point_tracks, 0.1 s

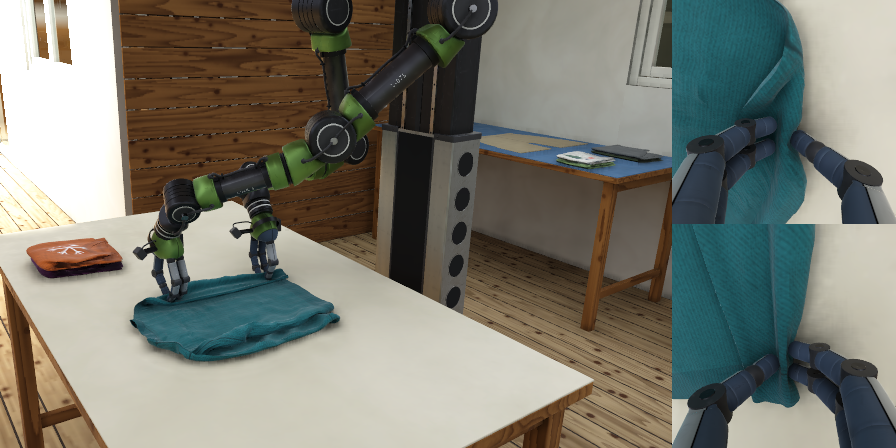R -176 121 1577, 2 97 25, -55 -20 81, 7, tips 0 -13 145, 12 13 147, -12 10 147. L -378 157 1438, 1 97 25, -76 -15 63, 13, tips 0 15 146, 12 -15 147, -12 -15 147. Base. Camera 609, 3 -95 -30
0: (262.5, 225.1, 1.547)
1: (267.2, 272.9, 1.566)
2: (262.1, 270.1, 1.588)
3: (0.000, -0.013, 0.145)
4: (0.012, 0.013, 0.147)
5: (-0.012, 0.010, 0.147)
10: (165.2, 241.4, 1.408)
11: (165.1, 290.3, 1.448)
12: (173.6, 293.5, 1.428)
13: (0.000, 0.015, 0.146)
14: (0.012, -0.015, 0.147)
15: (-0.012, -0.015, 0.147)
base: (0.000, 0.000, 0.000)

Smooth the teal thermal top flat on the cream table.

0: (262.9, 226.2, 1.547)
1: (266.9, 273.5, 1.569)
2: (263.2, 271.4, 1.585)
3: (0.000, -0.008, 0.145)
4: (0.012, 0.008, 0.147)
5: (-0.012, 0.005, 0.147)
10: (165.9, 242.9, 1.407)
11: (167.1, 292.2, 1.445)
12: (173.1, 294.5, 1.430)
13: (0.000, 0.010, 0.146)
14: (0.012, -0.010, 0.147)
15: (-0.012, -0.009, 0.147)
